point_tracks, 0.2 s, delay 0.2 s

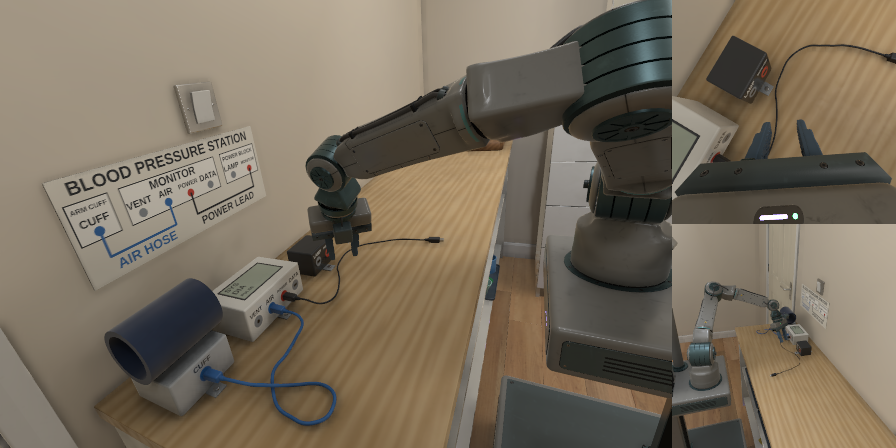R 15 55 705, 8 67 74, 98 -17 5, 36. Base. Camera 1210, -14 -91 -39
0: (337.7, 209.0, 0.616)
1: (328.7, 252.3, 0.703)
2: (355.4, 247.6, 0.706)
base: (0.000, 0.000, 0.000)

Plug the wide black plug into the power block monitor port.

0: (345.0, 199.6, 0.650)
1: (347.0, 238.4, 0.745)
2: (371.9, 239.4, 0.724)
